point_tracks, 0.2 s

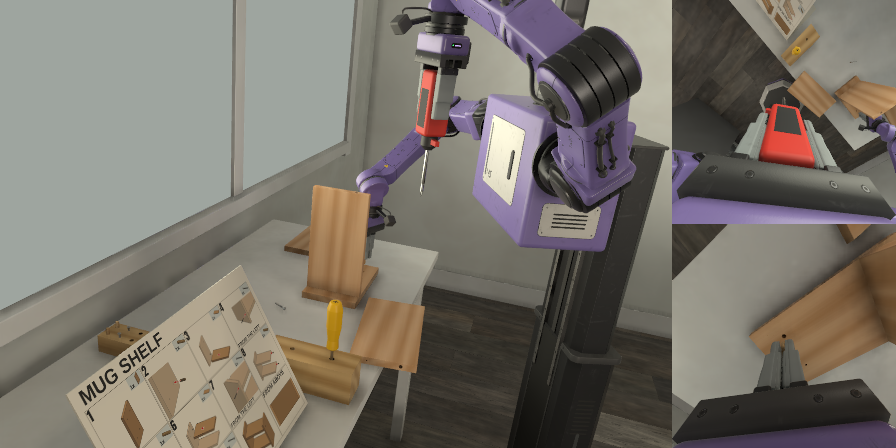R 85 87 1611, -8 94 34, -68 20 -71, 6. L 166 -196 946, -9 93 35, -30 -36 88, 46. Base. Camera 1458, 7 -94 -34
0: (368.3, 213.9, 1.570)
1: (367.0, 251.7, 1.620)
2: (361.3, 253.8, 1.601)
10: (442.6, 34.6, 0.904)
11: (423.4, 105.1, 0.976)
12: (440.8, 111.9, 0.917)
base: (0.000, 0.000, 0.000)

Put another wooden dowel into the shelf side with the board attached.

0: (367.6, 219.1, 1.576)
1: (366.2, 256.9, 1.623)
2: (361.7, 258.6, 1.609)
10: (442.9, 33.9, 0.904)
11: (424.8, 105.0, 0.971)
12: (439.7, 110.7, 0.921)
